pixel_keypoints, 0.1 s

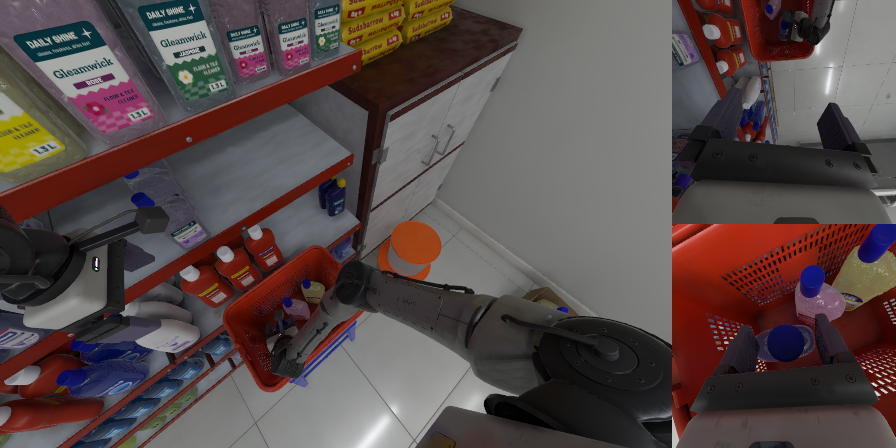R -187 346 827, -32 -19 93, 90 -37 24, 70. L -274 96 336, 13 47 87, 44 76 -47, 94. Base. Camera 978, 0 -54 -84

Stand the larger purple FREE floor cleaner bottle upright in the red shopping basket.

R448683473 L198560499 B500500500
